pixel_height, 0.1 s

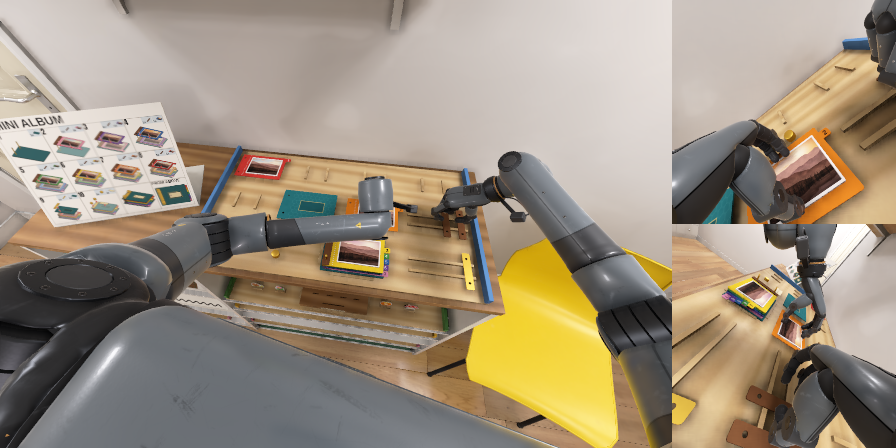R 326 602 419, 0 100 0, -95 0 32, 16, tips 17 23 107, 26 69 109, 6 44 75, -13 40 67. L 116 609 458, 0 100 1, -13 1 -99, 58, tips 16 -9 124, 27 -82 125, 6 -85 125, -15 -78 121. Base. Head 19 56. Camera 644, 0 83 56, 100 0 0

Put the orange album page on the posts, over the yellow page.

R447219042500500500501t500500500i500500500m500500499r500500500 L373209036500500500485t501486499i500507499m500505499r500500500 B500500500 E501500
